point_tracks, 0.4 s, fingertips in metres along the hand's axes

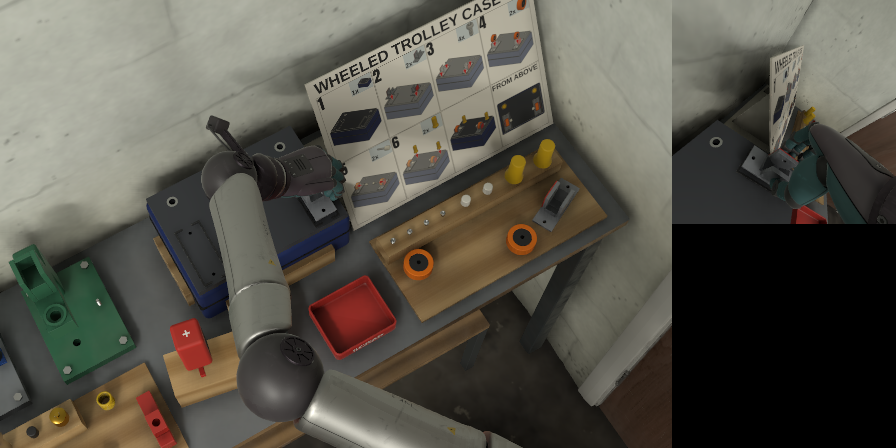R -41 -64 1583, 8 33 94, 85 -51 11, 31, tips 16 24 124, 21 69 125, 4 69 125, -12 64 122, -28 66 109. Base. Camera 2330, -1 -42 -91
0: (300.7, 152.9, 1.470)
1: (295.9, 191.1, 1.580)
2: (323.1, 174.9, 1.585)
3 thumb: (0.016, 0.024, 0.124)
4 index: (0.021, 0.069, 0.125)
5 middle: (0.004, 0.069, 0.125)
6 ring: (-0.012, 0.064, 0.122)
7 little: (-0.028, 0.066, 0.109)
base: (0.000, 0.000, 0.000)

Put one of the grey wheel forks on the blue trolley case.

0: (300.4, 158.0, 1.474)
1: (299.5, 193.9, 1.585)
2: (318.8, 182.3, 1.589)
3 thumb: (0.017, 0.043, 0.118)
4 index: (0.020, 0.056, 0.122)
5 middle: (0.004, 0.062, 0.123)
7 little: (-0.027, 0.065, 0.109)
